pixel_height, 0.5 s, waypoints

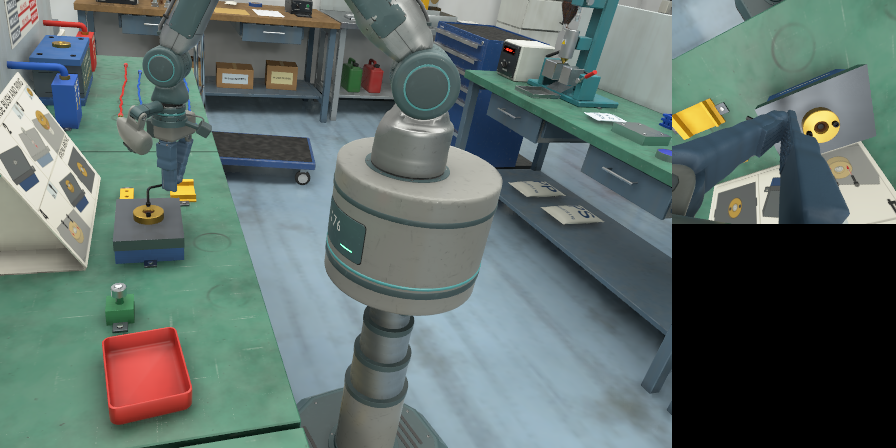R -290 504 1055, 0 100 -1, -37 -1 -93, 0. Camera 620, 5 47 88, 99 -12 0

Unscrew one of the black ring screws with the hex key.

R124188114501511499500
